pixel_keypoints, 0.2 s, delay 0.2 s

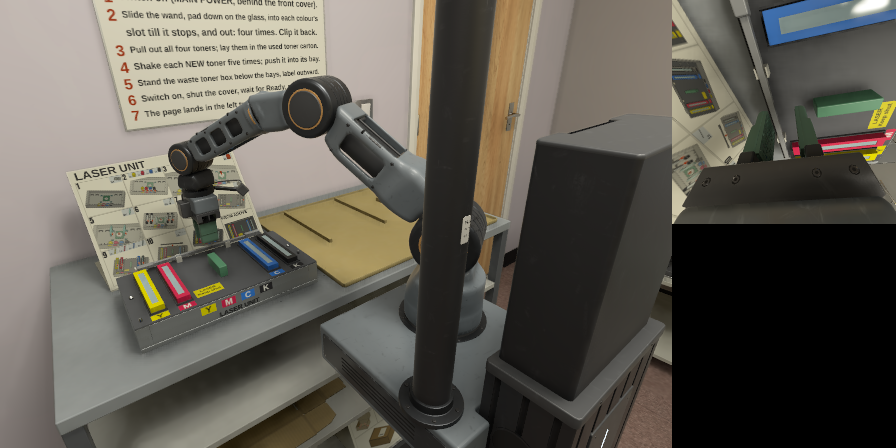R -309 24 911, 4 91 41, 59 31 -75, 28. Base. Camera 495, -4 -91 -40

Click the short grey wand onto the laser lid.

R378405433382477447394490426 B500500500
